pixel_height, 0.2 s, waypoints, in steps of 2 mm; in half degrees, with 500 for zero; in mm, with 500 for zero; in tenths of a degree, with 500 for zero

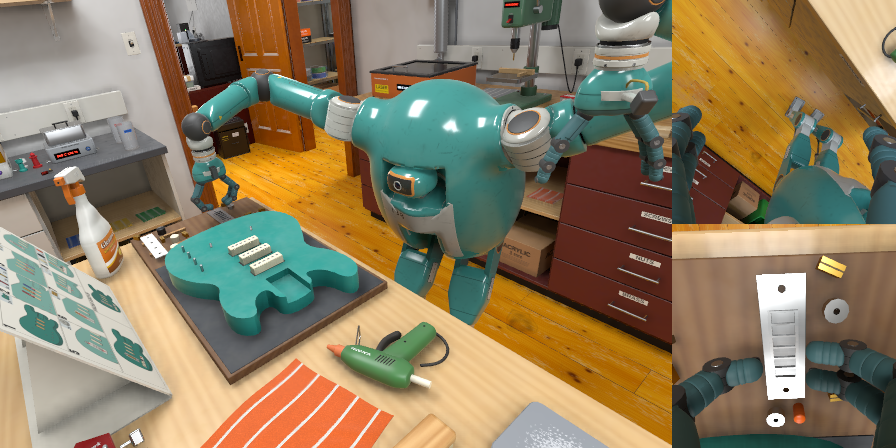R -388 484 1055, 0 100 2, 78 -2 63, 30, tips 0 -24 129, 12 23 131, -12 23 131. L 361 263 570, 0 100 0, -99 0 13, 126, tips 0 75 145, 12 -74 147, -12 -74 147. Base. Camera 1397, -5 48 88, 99 11 0

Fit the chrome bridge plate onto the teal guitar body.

R219209452500500500499t500500500i500500500m500500500 L596170567500500501500 B500500500
